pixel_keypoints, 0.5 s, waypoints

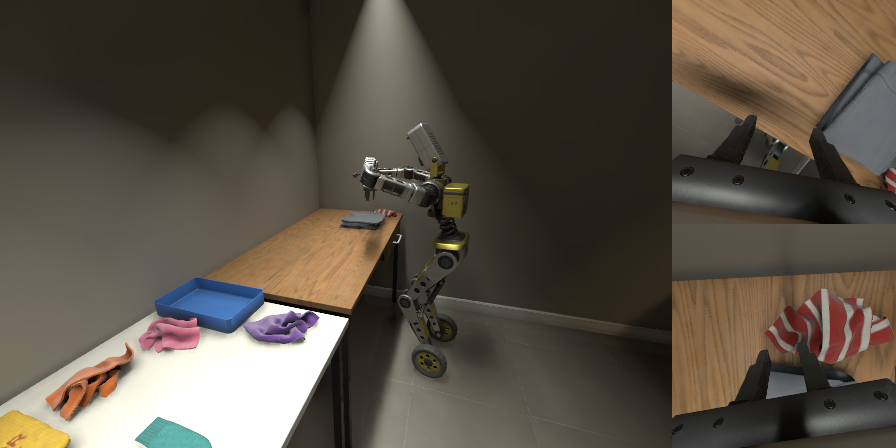R 275 -208 2224, 6 85 53, 99 2 -16, 34. L 188 -162 1697, -6 95 30, 1 -30 95, 66. Base. Camera 1430, -3 -96 -29

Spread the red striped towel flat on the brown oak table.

R531458519528476523534476527 L532429500
